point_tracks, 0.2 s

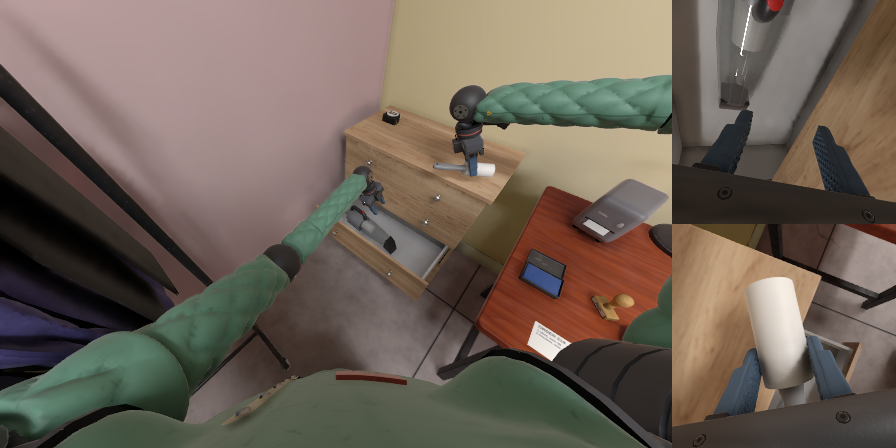R 443 -183 733, 41 68 61, -16 71 -69, 42. L 205 -80 1066, 46 55 70, 58 -78 23, 58. Camera 1244, 0 -64 -77
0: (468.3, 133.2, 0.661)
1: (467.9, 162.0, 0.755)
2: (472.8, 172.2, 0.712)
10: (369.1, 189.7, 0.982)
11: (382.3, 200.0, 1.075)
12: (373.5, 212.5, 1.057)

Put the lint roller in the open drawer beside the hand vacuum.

0: (454.5, 142.8, 0.651)
1: (455.9, 171.2, 0.744)
2: (460.2, 181.0, 0.705)
10: (369.1, 189.7, 0.983)
11: (382.4, 200.0, 1.076)
12: (373.5, 212.5, 1.057)
